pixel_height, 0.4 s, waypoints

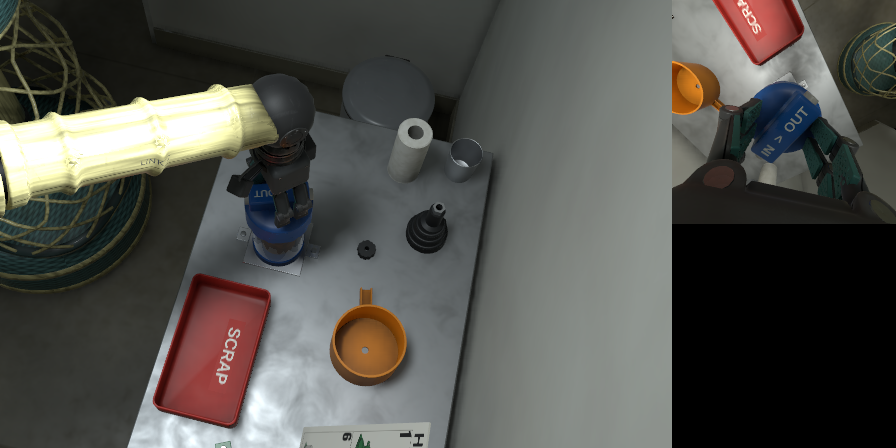R -10 1012 478, 0 100 0, -48 0 88, 68. Base. Camera 1213, 7 92 39, 100 -7 0

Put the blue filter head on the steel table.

R278193201500407501446 B500500500
